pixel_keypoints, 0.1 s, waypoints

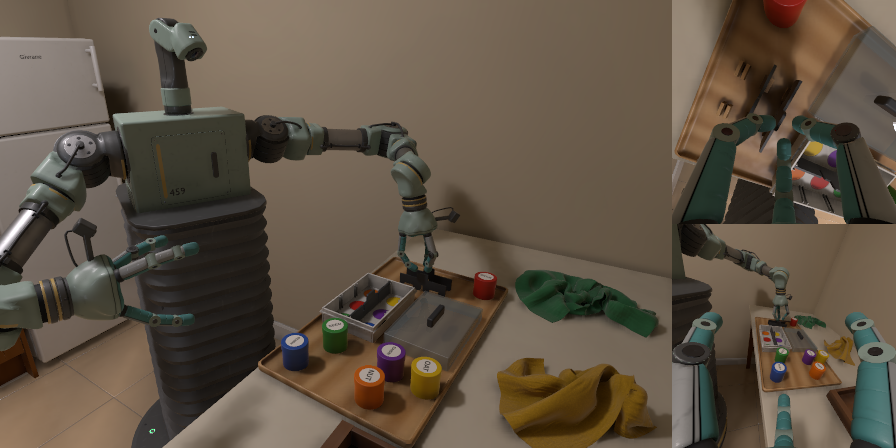R -250 73 675, 78 -17 61, 59 53 -61, 142, tips 0 -82 147, 71 41 147, -71 41 147. L 220 104 1083, 18 95 25, 41 16 -90, 24, tips 0 19 146, 17 -10 146, -18 -10 146. Base. Camera 1384, -1 -93 -37

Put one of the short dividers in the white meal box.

R257598500324525500362617500 L578504507590575504578566510t500500500i500500500m501500500 B500500500
